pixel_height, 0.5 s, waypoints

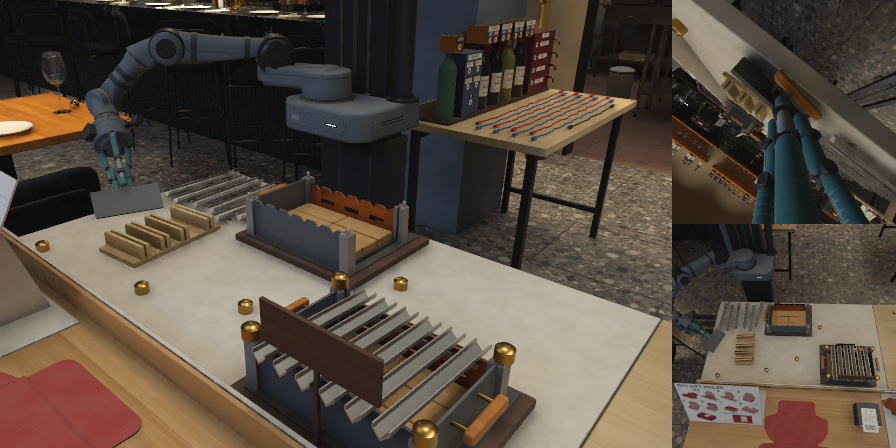R -527 498 1322, 37 54 -76, -24 84 48, 22. Base. Camera 544, 0 41 91, 100 0 0

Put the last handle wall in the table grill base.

R124192034500500500500 B500500500
